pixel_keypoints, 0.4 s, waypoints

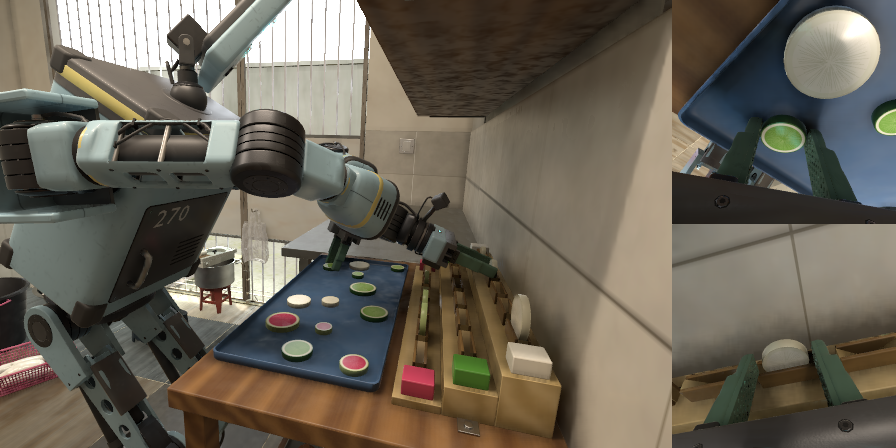R 289 80 674, 90 41 -16, -26 20 -94, 50. L -7 102 922, -36 93 9, 33 22 -92, 40. Base. Camera 310, 3 -98 -21

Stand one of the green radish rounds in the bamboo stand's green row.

R558492442614543433601572440 L518450420521527428515521427
